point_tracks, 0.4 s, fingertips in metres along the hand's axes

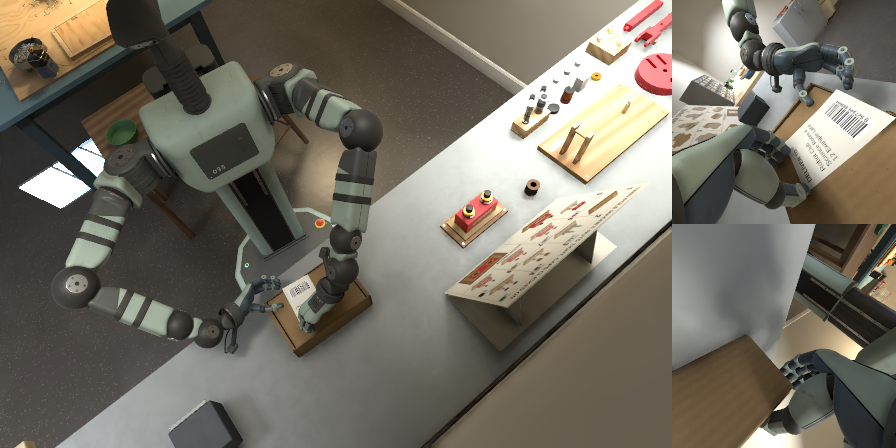R -152 187 1182, 97 -7 24, -22 -68 70, 50, tips 12 8 105, 18 70 105, 4 70 105, -10 70 102. L -46 225 1123, 14 46 88, 81 -56 16, 40, tips 12 -13 104, 18 -65 105, 3 -65 105, -11 -66 102. Base. Camera 1170, -15 -45 -88
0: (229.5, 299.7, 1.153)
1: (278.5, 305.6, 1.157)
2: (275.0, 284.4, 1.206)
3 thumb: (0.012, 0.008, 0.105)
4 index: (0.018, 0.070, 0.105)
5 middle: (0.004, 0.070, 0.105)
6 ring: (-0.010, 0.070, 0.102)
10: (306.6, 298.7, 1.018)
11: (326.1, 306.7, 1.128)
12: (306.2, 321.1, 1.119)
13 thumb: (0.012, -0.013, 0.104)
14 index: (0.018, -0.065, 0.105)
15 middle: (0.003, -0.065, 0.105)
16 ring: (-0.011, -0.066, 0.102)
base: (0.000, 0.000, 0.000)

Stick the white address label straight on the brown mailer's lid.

0: (229.5, 300.3, 1.154)
1: (278.1, 303.8, 1.166)
2: (275.3, 287.2, 1.203)
3 thumb: (0.017, 0.012, 0.104)
4 index: (0.018, 0.068, 0.105)
5 middle: (0.004, 0.069, 0.105)
6 ring: (-0.010, 0.068, 0.102)
10: (307.5, 298.0, 1.018)
11: (326.9, 306.1, 1.128)
12: (307.2, 320.4, 1.119)
13 thumb: (0.012, -0.013, 0.105)
14 index: (0.018, -0.066, 0.105)
16 ring: (-0.011, -0.065, 0.102)
